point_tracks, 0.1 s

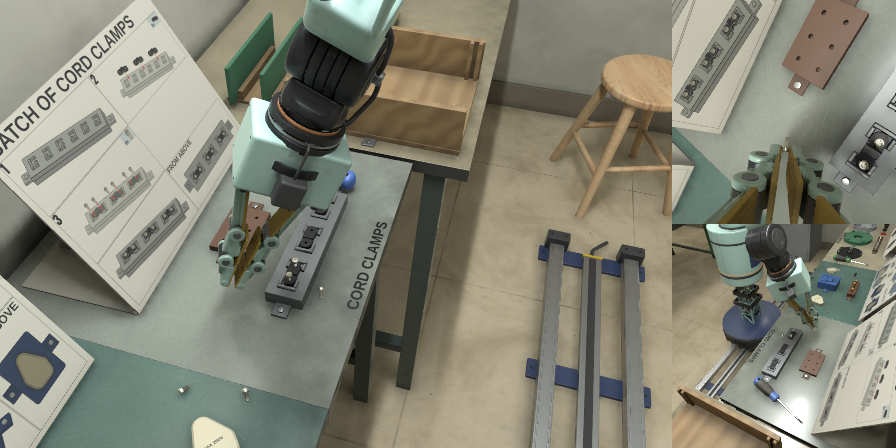R -135 60 853, -41 70 59, 91 22 36, 7. Camera 726, 0 -70 -71
0: (265.5, 204.0, 0.782)
1: (225.6, 265.6, 0.848)
2: (245.0, 269.5, 0.858)

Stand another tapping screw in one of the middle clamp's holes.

0: (285.6, 198.5, 0.795)
1: (238.4, 256.9, 0.856)
2: (251.2, 264.1, 0.859)
